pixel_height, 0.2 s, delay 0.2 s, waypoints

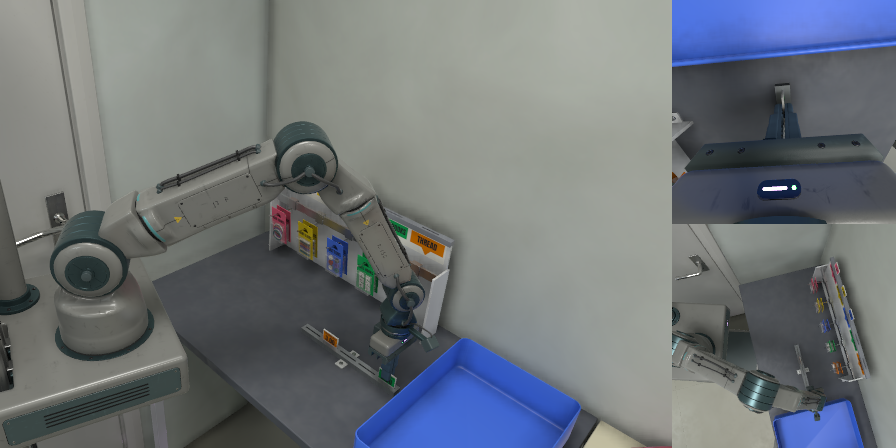R 182 864 881, -1 100 0, -67 -1 -74, 2. Base. Camera 906, 4 50 87, 100 -8 0

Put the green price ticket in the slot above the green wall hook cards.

R388367058501500499498 B500500500
